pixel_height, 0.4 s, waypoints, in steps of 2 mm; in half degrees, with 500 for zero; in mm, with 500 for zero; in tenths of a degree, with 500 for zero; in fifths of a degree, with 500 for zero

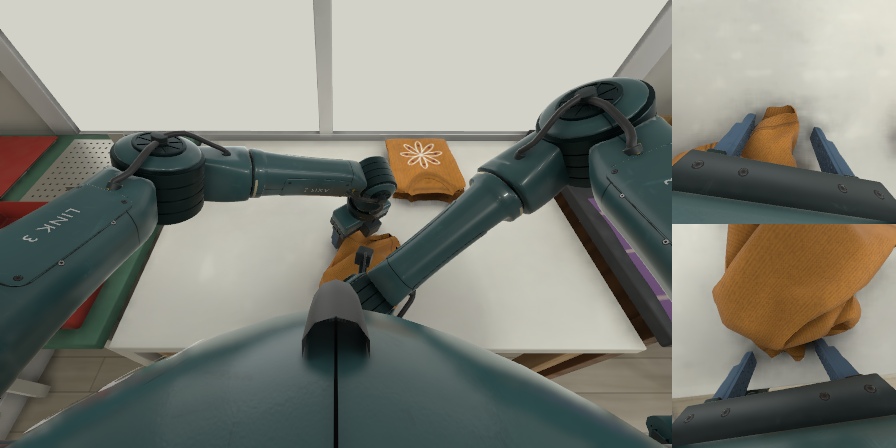R 28 539 198, -2 96 27, 100 0 7, 81. L 36 539 393, -13 97 19, 82 0 57, 77. Base. Head 0 52. Camera 1333, 0 79 62, 100 0 0

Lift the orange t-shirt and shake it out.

R350314397499500502491 L351234396500500500491
